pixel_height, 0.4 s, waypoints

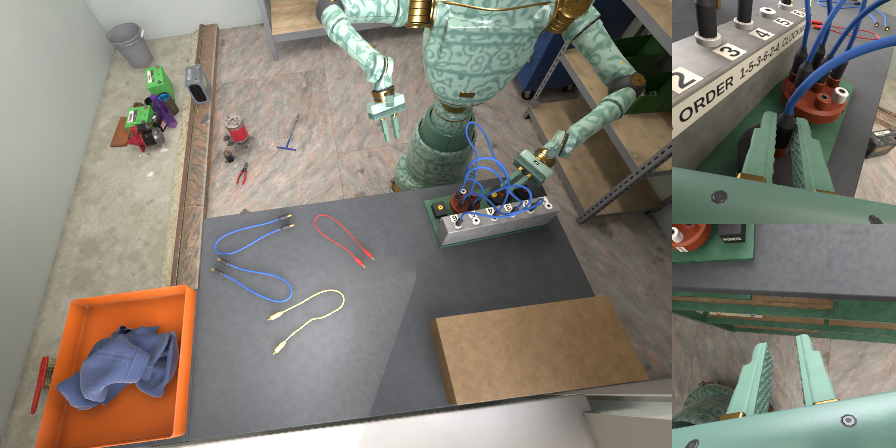R 122 857 750, 21 85 -48, -92 1 -39, 22. L 484 943 591, -79 34 -50, -53 1 85, 14. Base. Camera 1028, -6 89 45, 100 7 0

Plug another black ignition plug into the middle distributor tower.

R391135171 L506187084500500500515 B500500500
